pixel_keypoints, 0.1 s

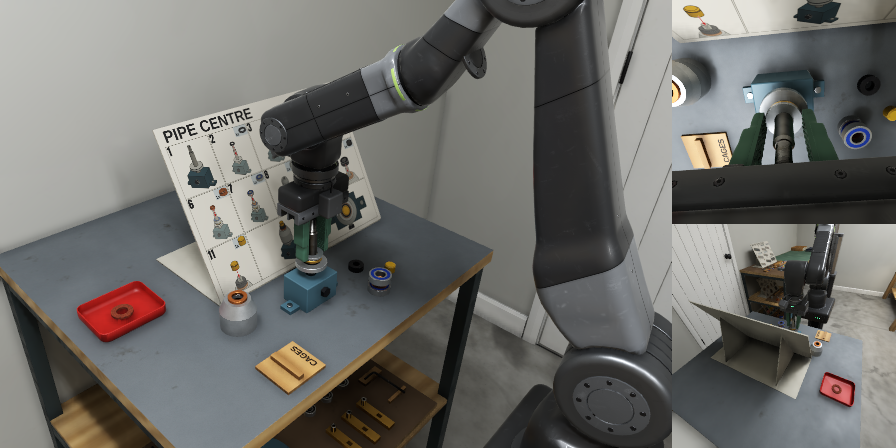R -38 38 902, -5 86 51, 67 -35 65, 35. Base. Camera 598, 5 -86 -51

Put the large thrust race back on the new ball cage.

R478437501465544505485528498 B500500500
